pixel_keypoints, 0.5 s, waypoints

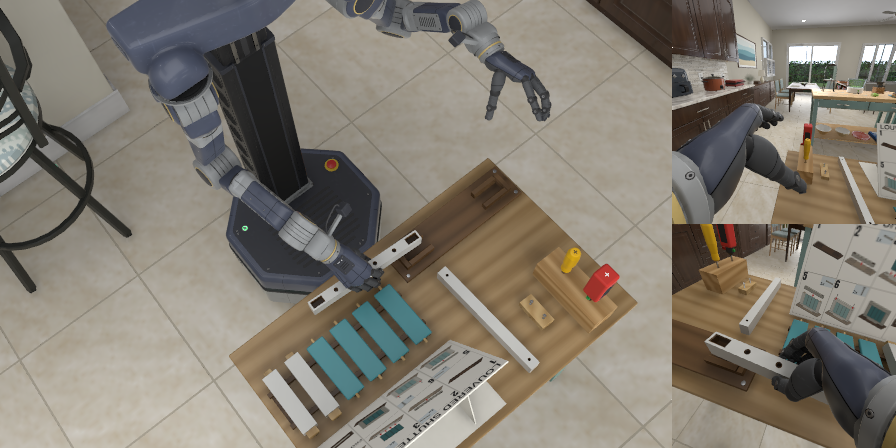R 88 102 1819, 44 9 89, 61 70 -37, 20, tips 16 28 124, 21 64 125, 3 63 125, -13 62 122, -28 61 109. L 382 -233 1632, 8 97 25, -80 -9 60, 96, tips 15 12 123, 21 -106 124, 4 -106 125, -13 -107 122, -28 -104 102. Base. Camera 1779, -8 -41 -91

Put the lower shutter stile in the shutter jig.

R584490517597490515605502518t498524492i500485495m501492497r500497499l500499500 L675251500t500500500i500500500m500500500 B500500500
